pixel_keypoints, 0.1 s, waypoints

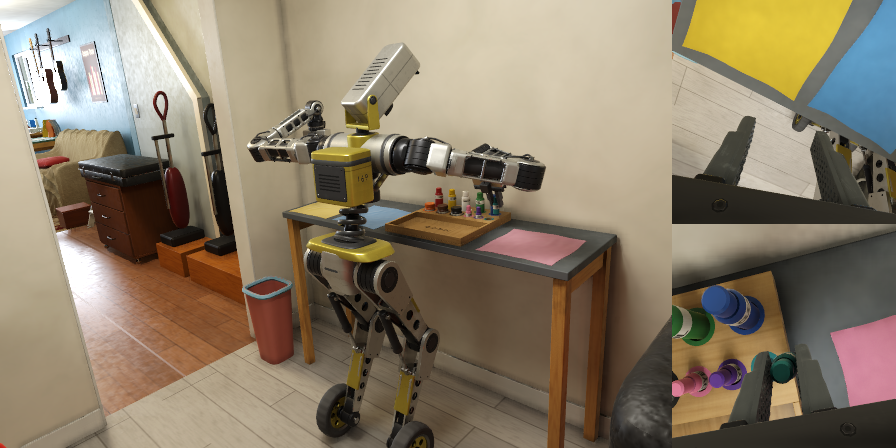R 573 -76 1801, 39 75 53, 69 15 -71, 21. L -71 -277 2127, 9 95 29, 85 8 -51, 50. Base. Camera 598, -9 -95 -29

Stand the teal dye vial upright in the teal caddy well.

R644432513647471511654472515 L479358499489401500476401500 B500500500
